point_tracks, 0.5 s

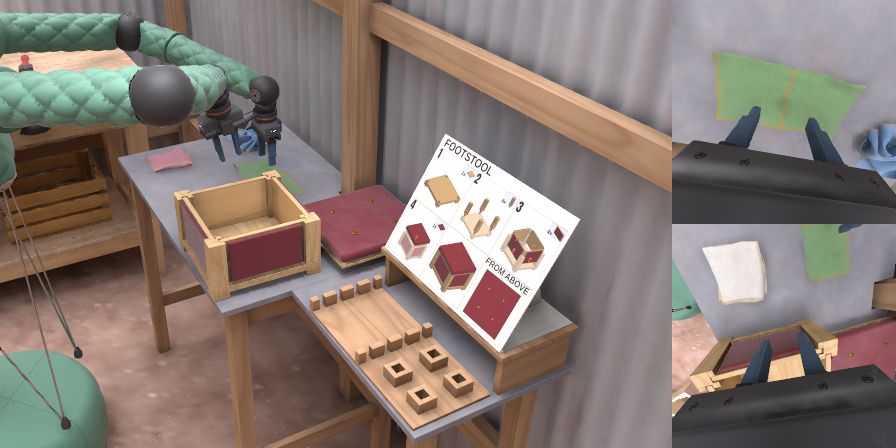R -279 -186 1976, 14 79 60, 86 -40 32, 36. L -207 -202 2252, -1 85 53, -48 -47 74, 64. Base. Camera 1103, 1 -85 -53
0: (218.1, 112.3, 1.904)
1: (219.2, 156.3, 1.967)
2: (238.5, 148.4, 1.985)
10: (264.3, 118.6, 2.188)
11: (260.3, 150.0, 2.283)
12: (271.8, 161.3, 2.221)
base: (0.000, 0.000, 0.000)

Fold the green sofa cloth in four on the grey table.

0: (218.1, 112.3, 1.904)
1: (219.2, 156.3, 1.967)
2: (238.6, 148.5, 1.985)
10: (264.2, 136.4, 2.218)
11: (260.5, 166.8, 2.312)
12: (271.9, 178.2, 2.250)
